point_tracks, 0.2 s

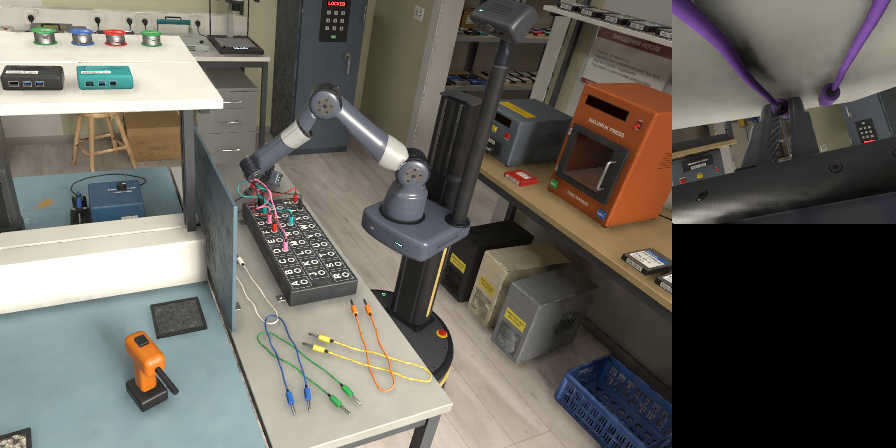R -231 -162 1962, 22 12 97, -92 -29 25, 12. Base. Camera 924, 12 -85 -52
0: (262.3, 173.2, 1.846)
1: (277.6, 181.1, 1.958)
2: (269.9, 178.8, 1.966)
base: (0.000, 0.000, 0.000)

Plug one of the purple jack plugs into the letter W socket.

0: (262.3, 172.8, 1.846)
1: (275.9, 180.4, 1.960)
2: (271.1, 179.0, 1.965)
